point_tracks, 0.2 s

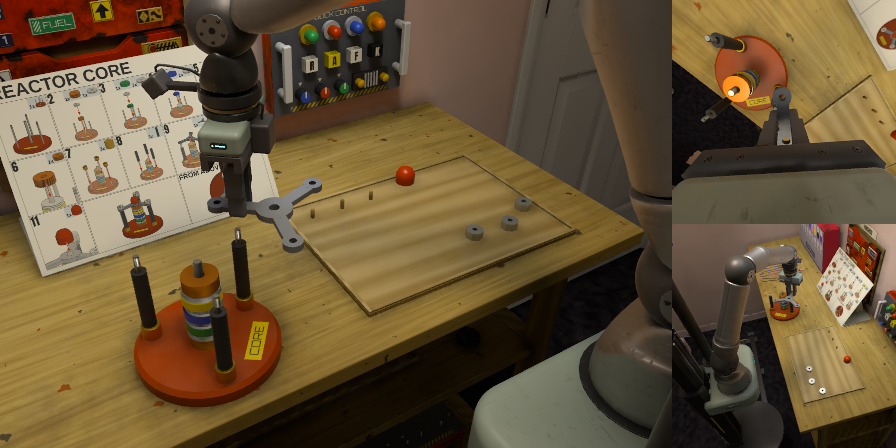R -117 -28 793, -1 81 58, 14 -57 81, 16. Base. Camera 1479, 1 -82 -58
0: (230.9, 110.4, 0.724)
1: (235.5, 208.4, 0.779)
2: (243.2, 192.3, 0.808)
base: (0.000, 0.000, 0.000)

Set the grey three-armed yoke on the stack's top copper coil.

0: (192.6, 122.2, 0.694)
1: (202.6, 219.8, 0.755)
2: (206.7, 210.1, 0.771)
